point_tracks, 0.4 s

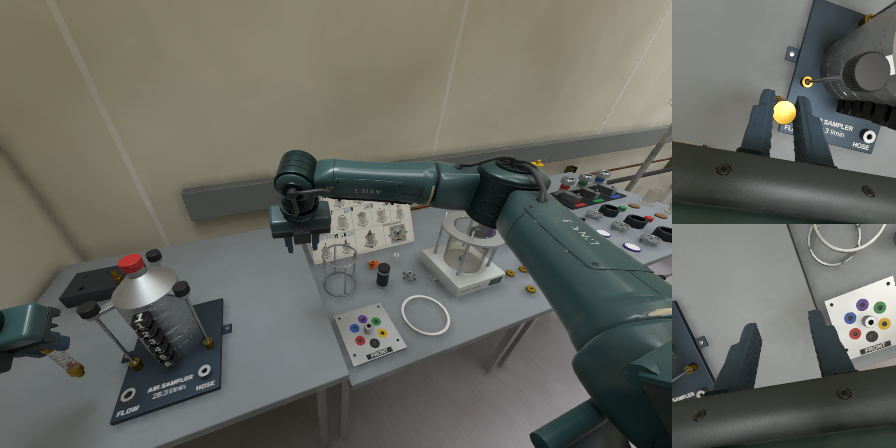R -74 48 555, -7 59 81, 98 -10 15, 42. L -457 195 399, -16 53 83, 92 -22 32, 17. Base. Camera 573, 0 -83 -56
0: (299.0, 210.7, 0.459)
1: (287.4, 246.1, 0.551)
2: (315.6, 243.0, 0.560)
10: (-31.0, 333.1, 0.299)
11: (63.4, 341.1, 0.405)
12: (33.2, 349.8, 0.393)
base: (0.000, 0.000, 0.000)

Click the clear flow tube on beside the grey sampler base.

0: (298.9, 210.7, 0.459)
1: (287.4, 246.1, 0.551)
2: (315.5, 243.0, 0.560)
10: (22.6, 376.6, 0.307)
11: (100.1, 374.3, 0.412)
12: (79.4, 380.5, 0.404)
